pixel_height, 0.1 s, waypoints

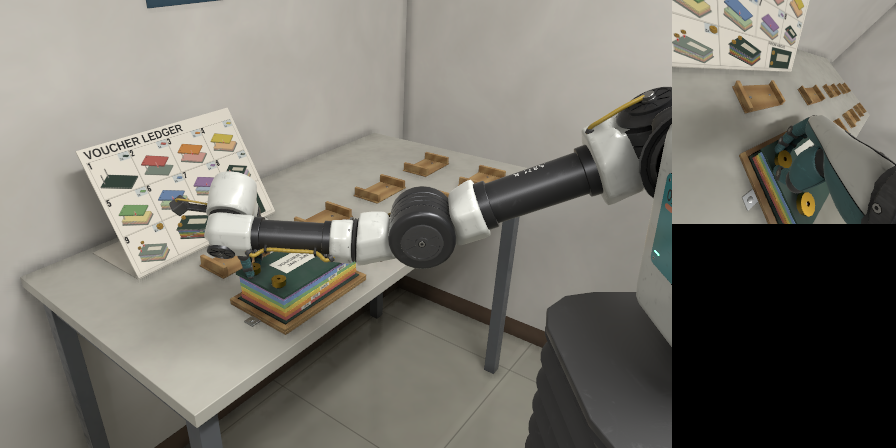R -178 561 927, 0 100 0, 12 0 99, 18, tips 12 30 124, 24 61 125, 8 67 126, -10 41 57, -22 41 51. Base. Camera 651, -1 45 89, 100 2 0

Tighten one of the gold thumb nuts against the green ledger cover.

R252267089499497500485t501504499i500498499m500497499r500500501l500500500 B500500500
